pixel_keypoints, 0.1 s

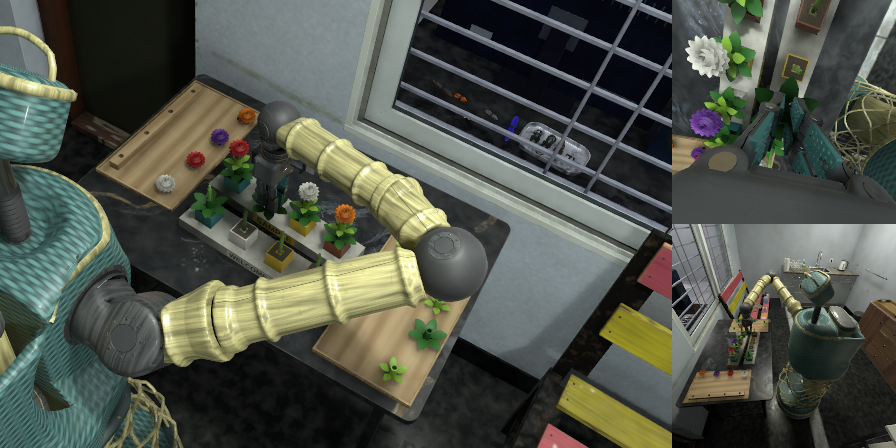R -144 -55 1586, -15 62 77, -54 60 -59, 11. Base. Camera 1428, 15 -62 -77

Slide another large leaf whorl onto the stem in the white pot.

R436404501435456499429465502 B500500500
